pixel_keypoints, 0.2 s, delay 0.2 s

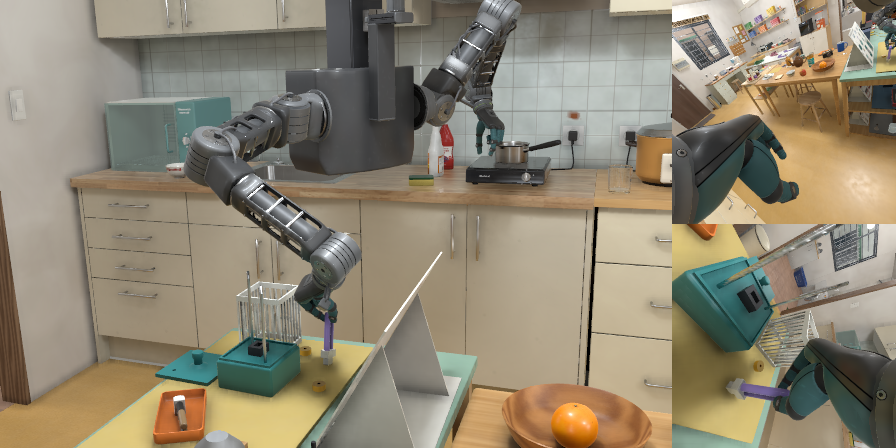R -19 194 1464, 38 66 65, -83 -7 55, 1, tips 15 34 124, 16 55 125, 7 45 64, -10 42 56. L 480 -234 2255, -12 98 15, -47 -19 86, 23, tips 15 -20 124, 15 -73 125, 7 -43 74, -10 -40 66. Base. Camera 644, -3 -97 -23

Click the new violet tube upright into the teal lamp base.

R459599485489641493484640490t501508498i501492497m500500500r500499501 L653334500642389502653391498t500500500i500500499m500500500r499500500 B500500500
